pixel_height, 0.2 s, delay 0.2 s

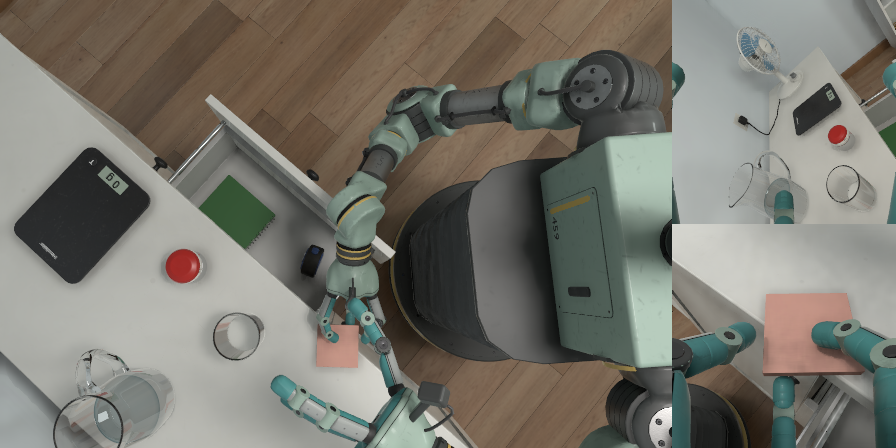R 13 934 -80, -3 53 -85, -85 43 30, 47, tips 0 -32 147, 27 16 147, -28 16 147. L -34 575 -87, -78 15 61, 63 26 73, 142, tips 0 82 147, 71 -41 147, -71 -41 147. Camera 1182, -1 99 12, 100 1 0

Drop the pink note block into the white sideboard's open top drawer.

R347335248500500500482t500509500i492495500m508495500 L311364607500500500500
